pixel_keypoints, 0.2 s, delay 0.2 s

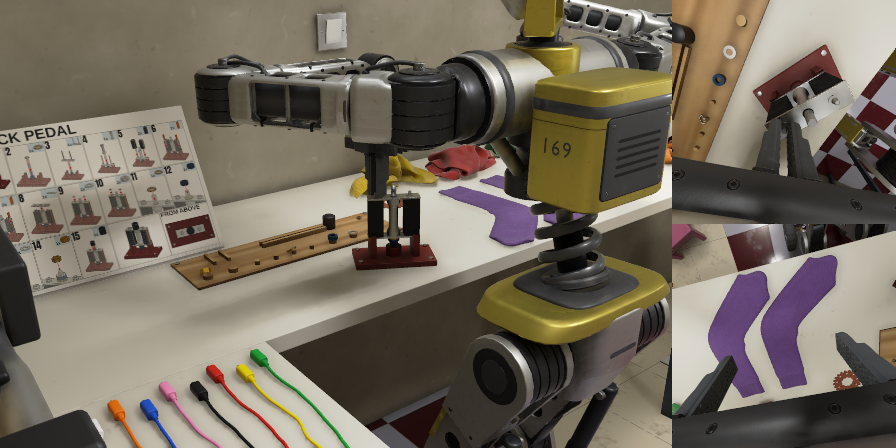R 391 -225 1389, 3 93 36, -82 22 -52, 110. L 74 -64 1244, 3 93 36, 76 21 -62, 9. Base. Camera 1347, -3 -93 -36

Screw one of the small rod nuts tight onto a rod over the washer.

R695243500 L539349500552445507527447493
